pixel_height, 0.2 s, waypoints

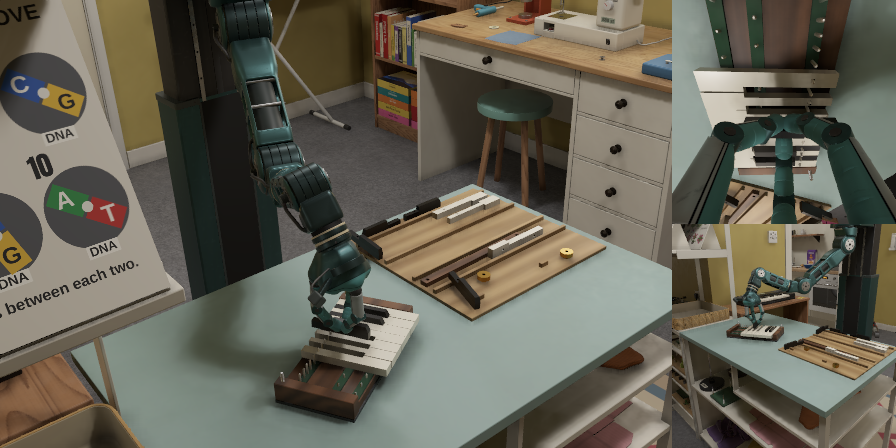R -34 756 1066, 0 100 10, -61 -8 79, 7, tips 0 -8 152, 7 4 152, -16 9 153. Base. Camera 836, -3 47 88, 100 6 0

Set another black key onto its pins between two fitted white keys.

R342323076500500500493t500504498i495497497m507496497 B500500500
